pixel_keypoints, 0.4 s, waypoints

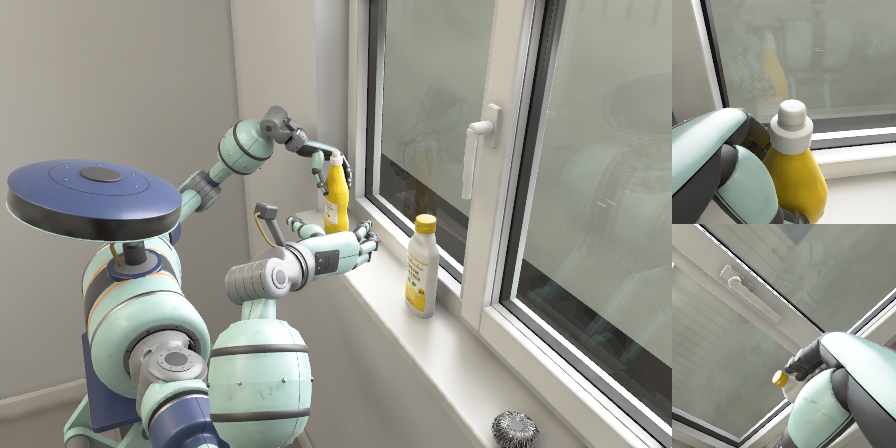R -9 2 943, -9 -33 94, 99 8 12, 96, tips 15 -12 123, 21 106 124, 4 106 125, -13 107 122. L 1 -91 1507, 29 96 -2, -85 25 -46, 46, tips 16 -14 125, 21 -74 126, 3 -76 125, -13 -75 121. Camera 1849, 0 -88 -48

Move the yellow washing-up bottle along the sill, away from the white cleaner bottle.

R500544500456496500530505500 L486375500487449499512439501t500502500i500496500m500496500r500496500
